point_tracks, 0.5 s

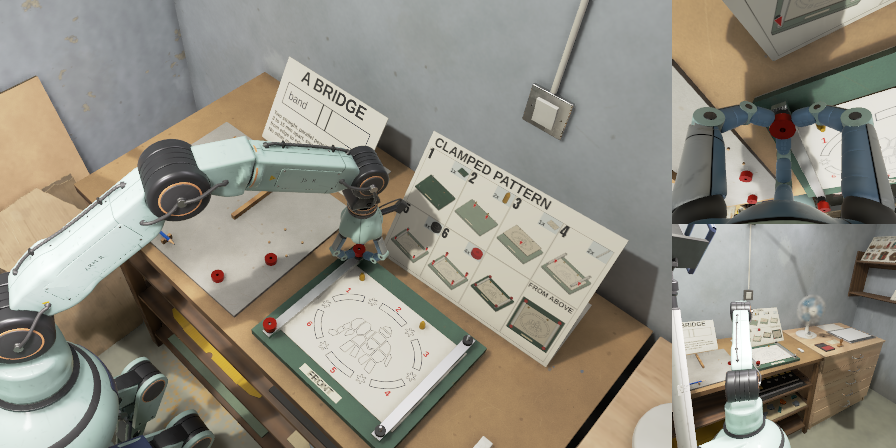R 50 64 1367, -1 63 77, -10 77 -63, 22, tips 0 -20 131, 16 9 132, -16 9 132. Base. Camera 1147, 1 -63 -78
0: (360.5, 216.9, 1.275)
1: (359.0, 245.1, 1.381)
2: (357.6, 260.6, 1.354)
3: (0.000, -0.020, 0.131)
4: (0.016, 0.009, 0.132)
5: (-0.016, 0.009, 0.132)
base: (0.000, 0.000, 0.000)

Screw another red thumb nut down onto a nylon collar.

0: (360.0, 216.6, 1.275)
1: (364.1, 245.5, 1.380)
2: (352.1, 260.1, 1.355)
3: (0.000, -0.023, 0.131)
4: (0.018, 0.010, 0.132)
5: (-0.018, 0.010, 0.132)
